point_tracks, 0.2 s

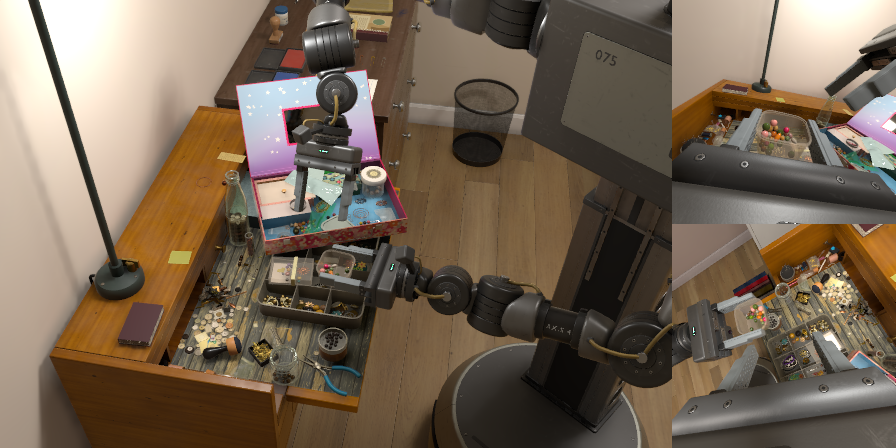R -27 -26 1258, -14 97 17, -91 -20 36, 76. L -5 72 1223, -95 -19 25, 31 -65 69, 61. Camera 1848, 0 -73 -69
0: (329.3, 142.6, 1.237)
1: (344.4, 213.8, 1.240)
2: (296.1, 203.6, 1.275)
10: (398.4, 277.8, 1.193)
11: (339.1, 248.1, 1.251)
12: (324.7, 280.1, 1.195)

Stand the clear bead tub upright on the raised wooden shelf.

0: (340.4, 158.8, 1.218)
1: (352.7, 231.5, 1.210)
2: (301.7, 220.3, 1.239)
10: (398.4, 277.7, 1.193)
11: (338.3, 249.7, 1.248)
12: (325.5, 278.1, 1.199)
